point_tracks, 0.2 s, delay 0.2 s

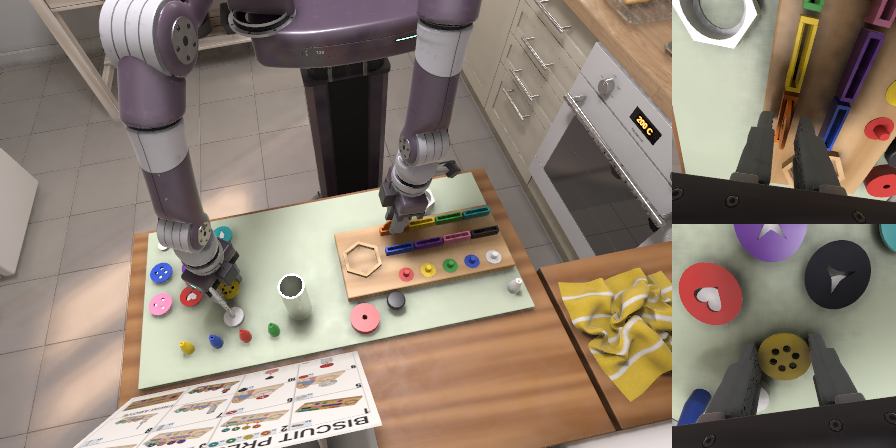R -221 128 815, 6 54 84, 45 -77 46, 45. L 120 -5 824, -8 55 83, 19 83 -52, 22. Base. Camera 776, -6 -53 -85
0: (205.7, 259.1, 0.714)
1: (216.2, 300.3, 0.801)
2: (234.6, 273.1, 0.830)
10: (407.6, 183.4, 0.724)
11: (396.7, 229.0, 0.813)
12: (391.1, 212.0, 0.835)
base: (0.000, 0.000, 0.000)

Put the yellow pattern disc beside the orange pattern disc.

0: (195.4, 234.4, 0.683)
1: (218.8, 281.6, 0.765)
2: (234.9, 253.9, 0.793)
10: (411.4, 163.6, 0.674)
11: (398.7, 213.9, 0.764)
12: (392.0, 196.2, 0.785)
